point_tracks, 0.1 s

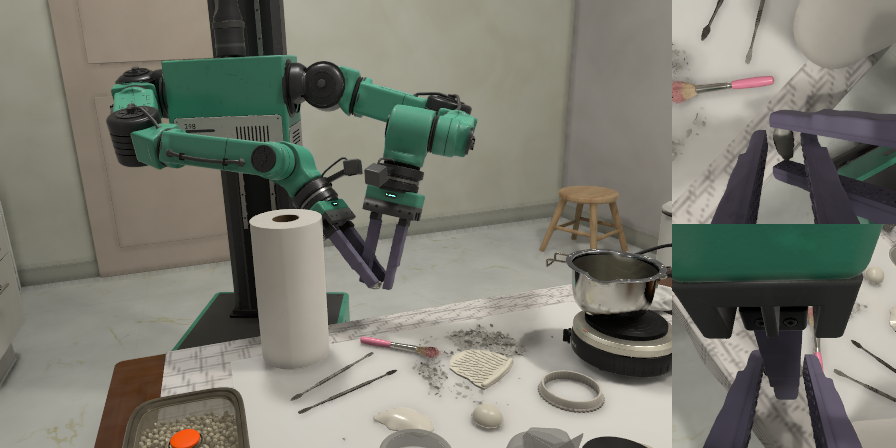R 60 80 824, 59 78 -23, -47 10 -88, 31. L 63 83 821, -21 97 8, -89 -22 40, 27. Camera 879, -5 -96 -29
0: (328.1, 214.8, 0.851)
1: (380.7, 272.4, 0.846)
2: (367.3, 278.5, 0.801)
10: (393.3, 200.3, 0.811)
11: (362.2, 273.4, 0.830)
12: (390.5, 281.5, 0.811)

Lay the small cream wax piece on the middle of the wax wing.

0: (328.0, 214.7, 0.851)
1: (380.5, 272.4, 0.846)
2: (367.4, 278.3, 0.802)
10: (392.9, 200.5, 0.811)
11: (362.0, 273.5, 0.831)
12: (390.2, 281.6, 0.812)
